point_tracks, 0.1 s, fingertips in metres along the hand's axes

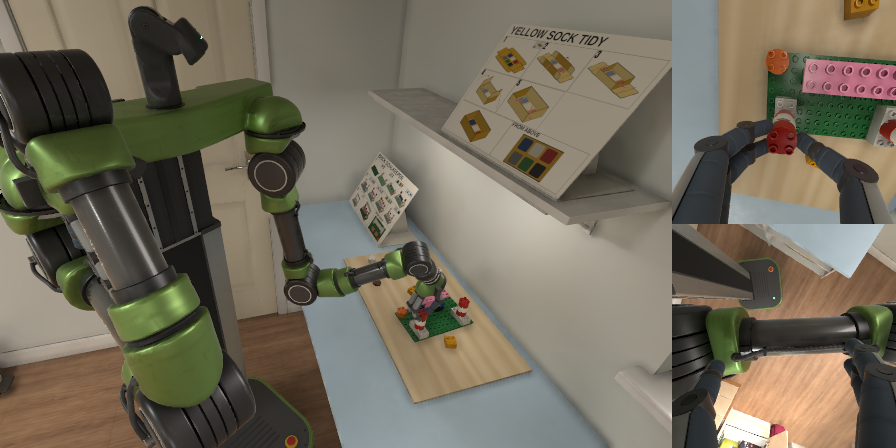R -311 49 480, -2 84 54, 76 36 -54, 126, tips 0 -75 146, 12 74 147, -12 74 147. L 268 274 1116, -7 85 52, 93 -13 33, 22, tips 0 19 144, 12 -20 146, -12 -19 146. Base. Camera 1699, 2 -84 -54
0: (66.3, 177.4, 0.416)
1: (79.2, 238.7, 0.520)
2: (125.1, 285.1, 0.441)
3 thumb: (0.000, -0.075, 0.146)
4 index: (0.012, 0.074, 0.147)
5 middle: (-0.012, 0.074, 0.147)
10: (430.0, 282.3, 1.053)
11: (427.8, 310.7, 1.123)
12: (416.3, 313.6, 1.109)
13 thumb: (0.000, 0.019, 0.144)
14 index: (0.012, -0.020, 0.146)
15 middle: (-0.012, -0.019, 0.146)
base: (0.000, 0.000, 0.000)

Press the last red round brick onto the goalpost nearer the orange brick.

0: (66.0, 177.5, 0.416)
1: (79.0, 238.9, 0.519)
2: (124.9, 285.1, 0.441)
10: (429.5, 283.7, 1.056)
11: (425.4, 312.5, 1.123)
12: (417.9, 314.3, 1.114)
13 thumb: (0.000, -0.006, 0.132)
14 index: (0.012, 0.003, 0.137)
15 middle: (-0.012, 0.003, 0.137)
